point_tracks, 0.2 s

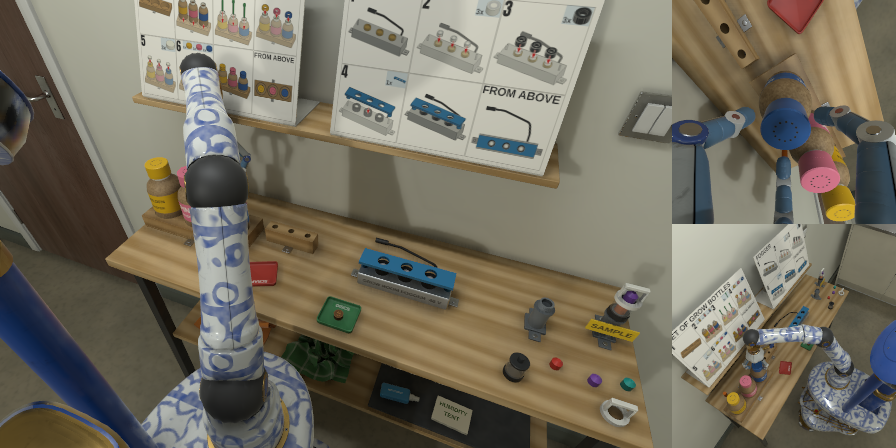R -275 -117 955, 0 74 67, -99 9 -11, 71, tips 0 -42 146, 37 22 146, -39 22 146. Base. Camera 747, 0 -75 -66
0: (212.0, 130.5, 0.874)
1: (241.0, 173.4, 0.960)
2: (203.0, 176.4, 0.950)
3: (0.000, -0.042, 0.146)
4: (0.037, 0.022, 0.146)
5: (-0.039, 0.022, 0.146)
base: (0.000, 0.000, 0.000)

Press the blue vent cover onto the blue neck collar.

0: (203.0, 123.8, 0.841)
1: (238.5, 168.0, 0.928)
2: (190.8, 172.1, 0.917)
3: (0.000, -0.052, 0.146)
4: (0.046, 0.027, 0.147)
5: (-0.046, 0.026, 0.147)
